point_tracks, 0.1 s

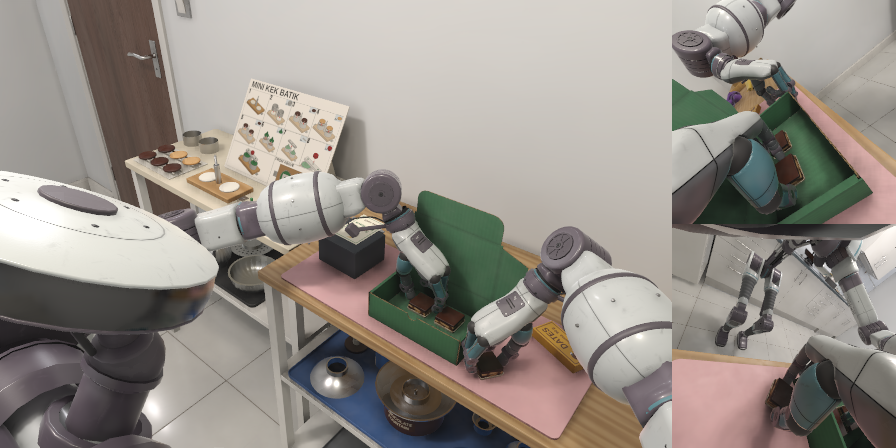R 280 254 946, -2 76 64, -97 13 -19, 22, tips 21 28 153, 22 88 155, 9 54 89. L 185 160 1088, 10 80 59, -74 -34 58, 26, tips 21 -26 153, 22 -90 155, 9 -55 81. Base. Camera 750, -1 -85 -53
0: (502.1, 318.7, 0.869)
1: (497.2, 358.6, 0.950)
2: (476.4, 362.8, 0.942)
3: (0.021, 0.028, 0.153)
4: (0.022, 0.088, 0.155)
5: (0.009, 0.054, 0.089)
10: (422.7, 255.5, 1.017)
11: (413.5, 294.0, 1.101)
12: (431.7, 303.3, 1.075)
13: (0.021, -0.026, 0.153)
14: (0.022, -0.090, 0.155)
15: (0.009, -0.055, 0.081)
base: (0.000, 0.000, 0.000)

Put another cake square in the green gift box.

0: (502.6, 318.5, 0.868)
1: (494.0, 359.2, 0.948)
2: (480.8, 361.9, 0.943)
3: (0.021, 0.034, 0.152)
4: (0.023, 0.082, 0.154)
5: (0.009, 0.054, 0.085)
10: (422.8, 255.1, 1.016)
11: (413.4, 293.6, 1.101)
12: (431.8, 303.0, 1.074)
14: (0.021, -0.090, 0.155)
